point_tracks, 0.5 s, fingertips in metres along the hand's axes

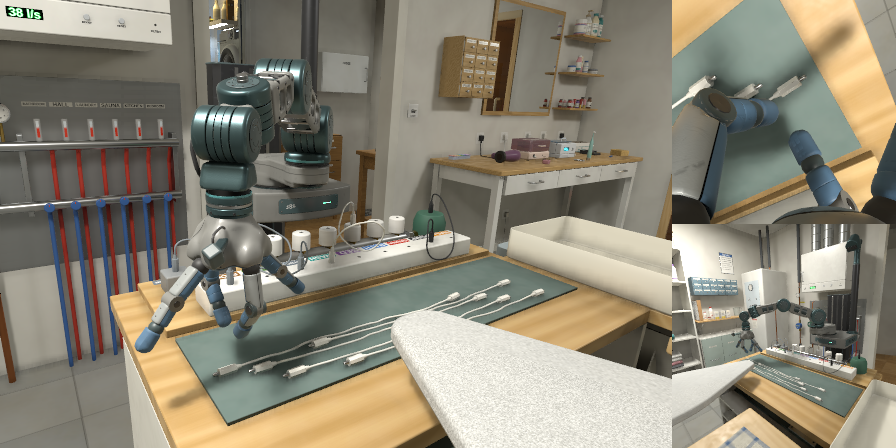R -147 137 634, -5 96 29, -73 -23 65, 20, tips 0 -20 157, 124 0 138, 0 19 158, -124 0 138. Base. Camera 1180, 4 -96 -28
0: (229.4, 239.8, 0.600)
1: (239.5, 325.3, 0.621)
2: (223.3, 314.9, 0.647)
3 thumb: (0.000, -0.020, 0.157)
4 index: (0.124, 0.000, 0.138)
5 middle: (0.000, 0.019, 0.158)
6 ring: (-0.124, 0.000, 0.138)
base: (0.000, 0.000, 0.000)

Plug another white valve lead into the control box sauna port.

0: (229.9, 270.8, 0.598)
1: (238.1, 356.8, 0.615)
2: (225.9, 343.7, 0.646)
